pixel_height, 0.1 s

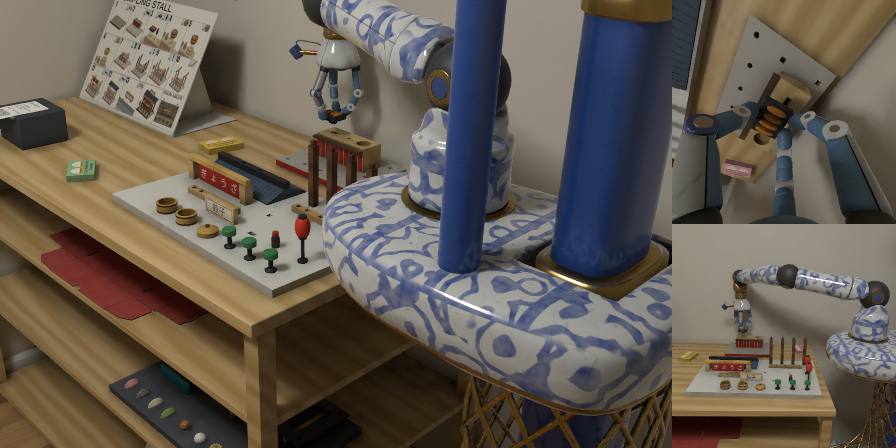R 10 525 1660, 1 100 -4, 72 2 69, 29, tips 0 -40 147, 11 8 146, -11 7 146. Base. Camera 647, 1 43 90, 100 -1 0

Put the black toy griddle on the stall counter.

R339114106501500501485t500508498i501496499m499496500 B500500500
